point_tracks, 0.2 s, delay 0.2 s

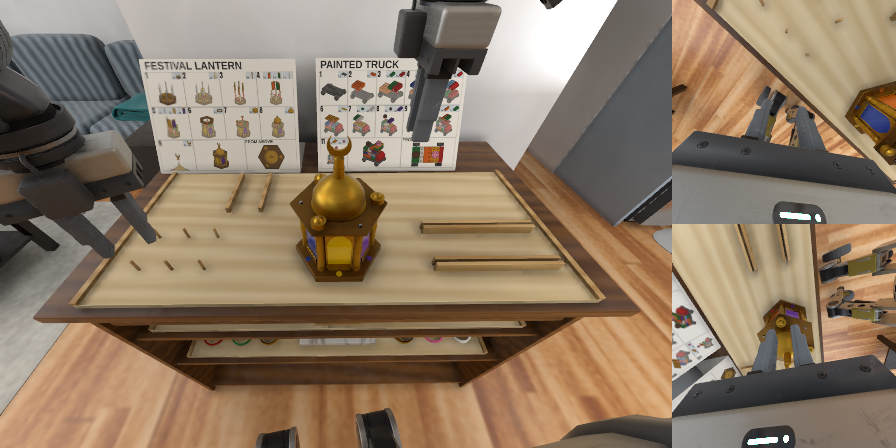R 107 -126 316, -1 69 72, 1 72 -69, 20. L -263 19 306, 0 70 72, 86 -37 35, 36. Base. Head -9 46. Camera 428, 0 -70 -72
0: (450.3, 0.0, 0.229)
1: (414.2, 118.9, 0.329)
2: (421.8, 132.7, 0.302)
10: (42.9, 151.5, 0.220)
11: (150.1, 229.9, 0.316)
12: (98.4, 247.2, 0.297)
base: (0.000, 0.000, 0.000)
head: (-0.158, 0.800)

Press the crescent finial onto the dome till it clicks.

0: (534.9, 19.2, 0.230)
1: (473.8, 131.8, 0.331)
2: (486.9, 146.7, 0.303)
10: (43.3, 151.9, 0.221)
11: (150.2, 230.1, 0.316)
12: (98.6, 247.3, 0.297)
